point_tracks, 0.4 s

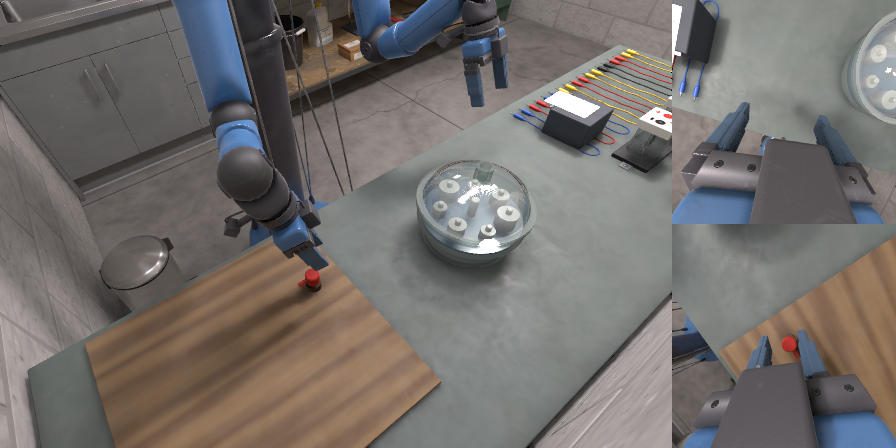R -36 51 697, 40 54 74, 24 72 -65, 40. L 353 -303 887, 32 81 50, -70 55 -44, 94. Base. Camera 663, -5 -66 -75
0: (281.8, 214.4, 0.608)
1: (311.9, 238.9, 0.717)
2: (318.6, 264.5, 0.678)
10: (481.8, 36.1, 0.827)
11: (475.2, 101.2, 0.862)
12: (501.6, 81.2, 0.912)
base: (0.000, 0.000, 0.000)

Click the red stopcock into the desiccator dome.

0: (274.8, 225.8, 0.618)
1: (304.2, 247.7, 0.727)
2: (312.1, 273.0, 0.689)
10: (481.9, 36.1, 0.827)
11: (475.3, 101.1, 0.862)
12: (501.6, 81.1, 0.912)
